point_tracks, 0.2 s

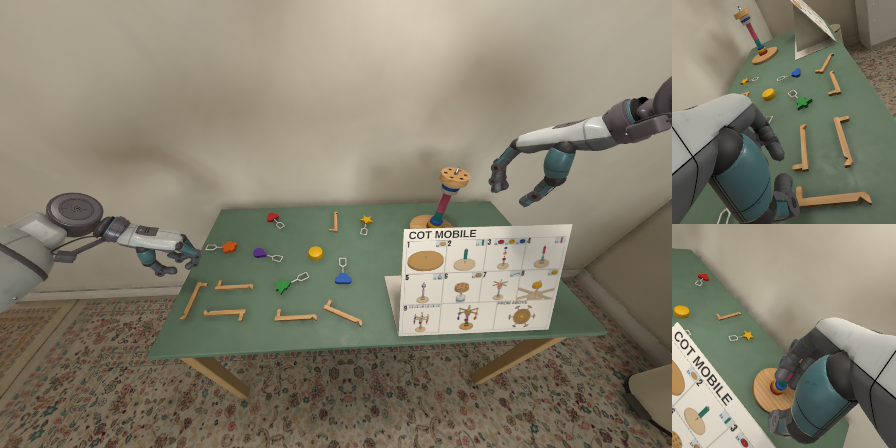R 389 -73 489, 0 73 69, -42 -62 66, 38, tips 21 29 153, 34 87 154, 9 87 154. L -435 131 639, 11 77 62, -93 30 -20, 10, tips 24 -36 133, 26 -78 135, 9 -55 93. Base. Head -2 43. Camera 645, 0 -73 -69
0: (549.2, 135.0, 0.407)
1: (526.0, 197.0, 0.470)
2: (500.8, 183.0, 0.508)
3: (0.021, 0.029, 0.153)
4: (0.034, 0.087, 0.154)
5: (0.009, 0.087, 0.154)
10: (157.1, 238.0, 0.564)
11: (177.0, 270.5, 0.636)
12: (188.1, 267.0, 0.642)
13: (0.024, -0.036, 0.133)
14: (0.026, -0.078, 0.135)
15: (0.009, -0.055, 0.093)
base: (0.000, 0.000, 0.000)
head: (-0.042, 0.756)

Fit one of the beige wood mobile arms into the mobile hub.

0: (549.1, 135.0, 0.407)
1: (525.9, 197.0, 0.470)
2: (500.8, 183.0, 0.509)
10: (165.9, 250.0, 0.593)
11: (183.4, 280.4, 0.663)
12: (193.3, 278.3, 0.665)
13: (0.025, -0.038, 0.132)
15: (0.009, -0.054, 0.092)
